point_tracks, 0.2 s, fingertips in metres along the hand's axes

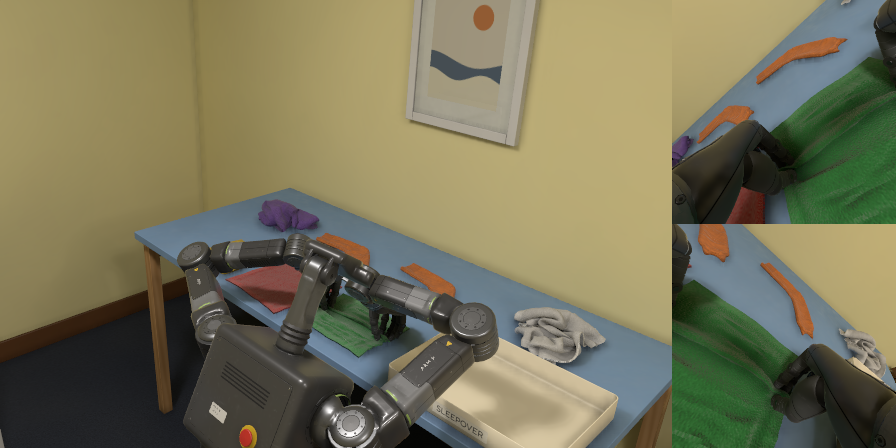R 122 286 1677, -3 91 40, 71 -26 65, 9, tips 15 29 125, 21 52 126, 4 54 126, -13 49 122, -28 53 110. L -20 225 1806, -3 91 40, -71 26 -65, 6, tips 15 -31 126, 21 -51 126, 4 -53 125, -12 -50 122, -28 -50 109. Base. Camera 1721, 3 -92 -40
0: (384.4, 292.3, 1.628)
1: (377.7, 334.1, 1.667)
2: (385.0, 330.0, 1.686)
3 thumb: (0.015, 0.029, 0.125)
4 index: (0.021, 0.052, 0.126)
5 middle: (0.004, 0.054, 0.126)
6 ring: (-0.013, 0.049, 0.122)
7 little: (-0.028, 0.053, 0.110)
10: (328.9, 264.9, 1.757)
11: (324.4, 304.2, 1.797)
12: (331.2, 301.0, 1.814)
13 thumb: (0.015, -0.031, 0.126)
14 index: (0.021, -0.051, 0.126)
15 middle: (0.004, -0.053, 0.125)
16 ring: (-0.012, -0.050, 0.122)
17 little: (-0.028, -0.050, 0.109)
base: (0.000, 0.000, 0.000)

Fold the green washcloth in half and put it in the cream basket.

0: (384.3, 293.5, 1.629)
1: (378.3, 335.0, 1.670)
2: (384.4, 331.6, 1.685)
3 thumb: (0.015, 0.029, 0.124)
4 index: (0.021, 0.048, 0.125)
5 middle: (0.004, 0.049, 0.125)
6 ring: (-0.012, 0.048, 0.122)
7 little: (-0.027, 0.049, 0.110)
10: (329.0, 266.0, 1.759)
11: (325.1, 304.9, 1.801)
12: (330.2, 302.5, 1.814)
13 thumb: (0.015, -0.034, 0.124)
14 index: (0.021, -0.049, 0.125)
15 middle: (0.004, -0.048, 0.125)
16 ring: (-0.012, -0.047, 0.122)
17 little: (-0.028, -0.049, 0.109)
